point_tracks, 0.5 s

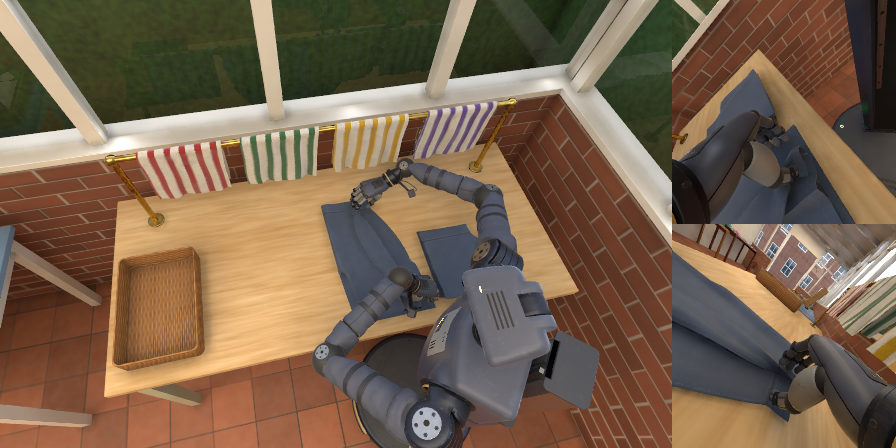R 103 -67 1474, -38 59 71, -82 13 -55, 41, tips 15 19 124, 21 74 125, 4 75 125, -13 75 121, -28 76 109. L 291 261 1298, -3 49 87, -99 10 -9, 41, tips 15 -19 125, 21 -74 125, 4 -75 125, -13 -75 121, -28 -77 109. Base. Camera 1273, 3 -50 -87
0: (375.5, 185.4, 1.389)
1: (367.5, 204.9, 1.491)
2: (355.3, 206.5, 1.458)
3: (0.015, 0.019, 0.124)
4: (0.021, 0.074, 0.125)
5: (0.004, 0.075, 0.125)
6: (-0.013, 0.075, 0.121)
7: (-0.028, 0.076, 0.109)
10: (428.3, 286.9, 1.194)
11: (411.1, 300.0, 1.295)
12: (428.3, 297.9, 1.301)
13: (0.015, -0.019, 0.125)
14: (0.021, -0.074, 0.125)
15: (0.004, -0.075, 0.125)
16: (-0.013, -0.075, 0.121)
17: (-0.028, -0.077, 0.109)
base: (0.000, 0.000, 0.000)

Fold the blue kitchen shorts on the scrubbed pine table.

0: (378.1, 183.7, 1.387)
1: (372.8, 202.3, 1.494)
2: (360.2, 205.2, 1.464)
5: (0.004, 0.074, 0.125)
10: (433.7, 286.2, 1.194)
11: (416.0, 299.4, 1.296)
12: (433.3, 297.3, 1.301)
